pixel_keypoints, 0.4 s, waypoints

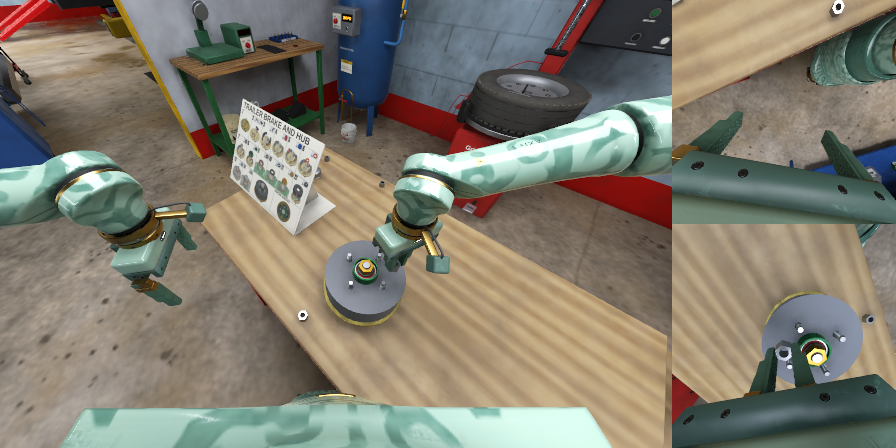R 126 80 472, 0 64 77, -90 34 -28, 20. L -302 91 438, 0 64 77, 16 76 -63, 110. Base. Head 0 50. Camera 584, 0 -64 -77

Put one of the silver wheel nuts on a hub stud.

R553522498545569494539578501 L306512500336616500354528500 B500500500
